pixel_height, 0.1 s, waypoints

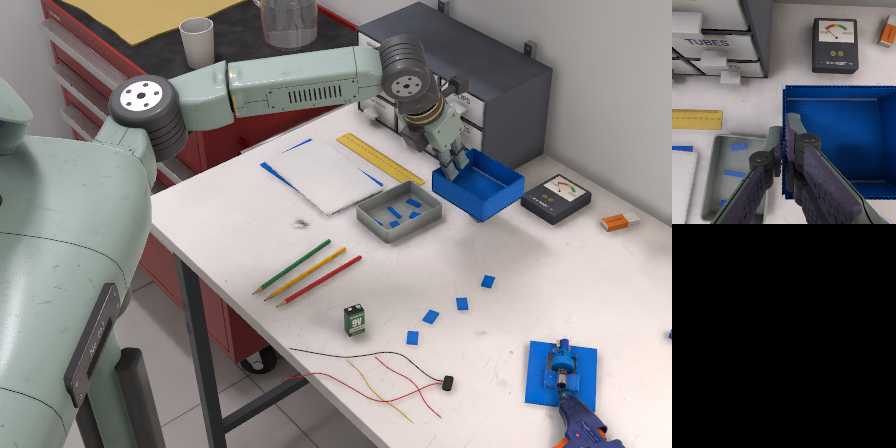R 151 939 1303, 34 89 29, 65 0 -76, 2. Camera 1061, -2 63 78, 100 4 0

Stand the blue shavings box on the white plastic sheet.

R395142121500503500498
